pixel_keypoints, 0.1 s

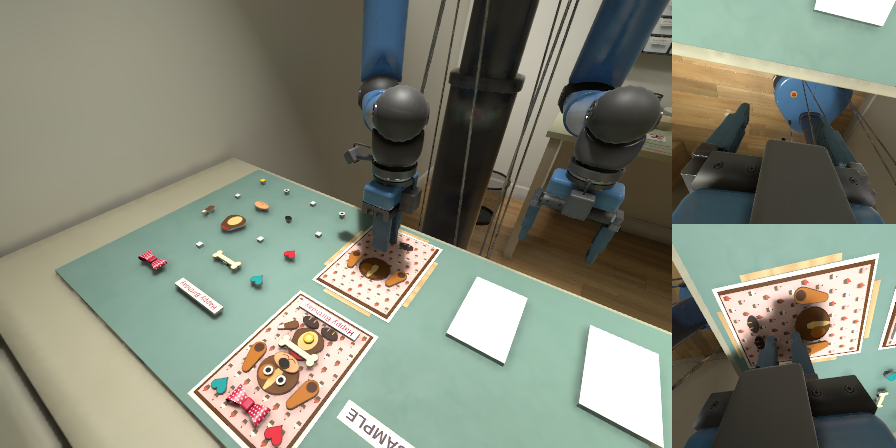R 88 27 597, -1 80 59, -60 47 -65, 22. L 387 32 586, -1 81 59, -80 -36 47, 94. Base. Camera 423, 1 -81 -59

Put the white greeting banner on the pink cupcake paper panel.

R530441462533521470518543463 L749436500
